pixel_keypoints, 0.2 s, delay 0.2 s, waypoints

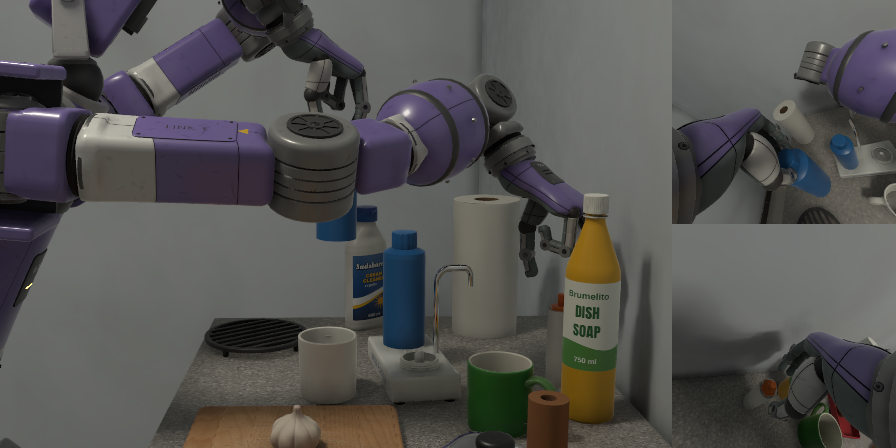R 273 57 1003, 0 99 16, 79 10 -61, 49, tips 15 14 124, 24 79 125, 6 79 126, -10 40 66. L 1 -125 1093, 0 99 17, -88 8 -47, 24, tips 16 -26 124, 24 -66 126, 6 -65 125, -10 -43 55. Base. Camera 371, -1 -99 -17

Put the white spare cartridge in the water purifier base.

R728430499696569500753580497t500500500i500500500m500500500r500500500 L500222499491359503509358497t502478493i497515495m500507497r500501501 B500500500
